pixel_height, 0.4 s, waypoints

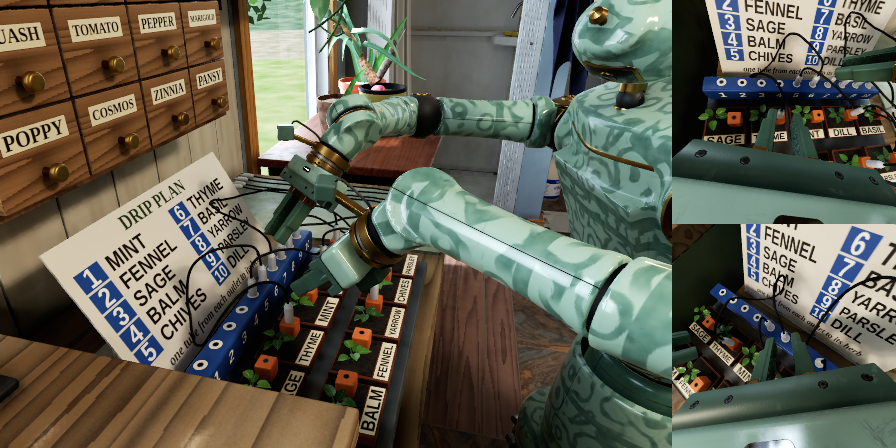R -95 342 672, -58 74 -34, -53 -4 84, 21. L -40 346 534, -64 67 37, 49 -1 87, 21. Base. Camera 463, 0 44 90, 100 1 0

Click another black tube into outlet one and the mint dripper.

R292194170531470506500 L331247167494498481500 B501499499
